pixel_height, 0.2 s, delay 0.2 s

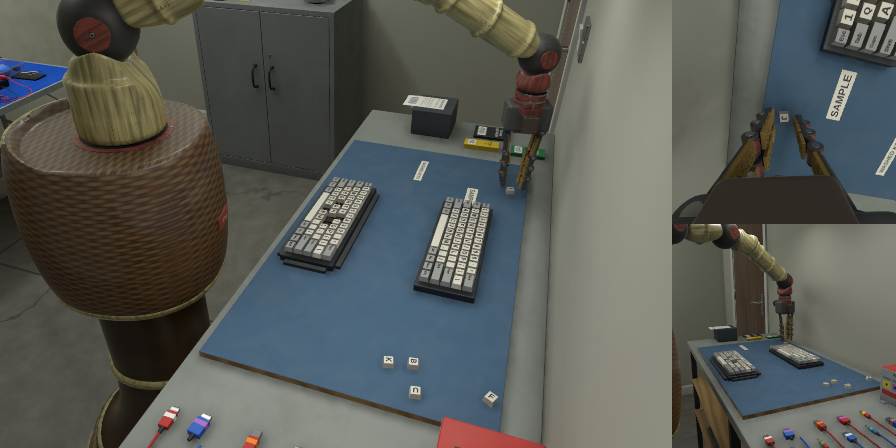R 400 605 1057, 0 100 -1, -100 0 9, 28. Base. Camera 657, 0 57 82, 100 0 0

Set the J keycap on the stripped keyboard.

R511182037501500500482 B500500500
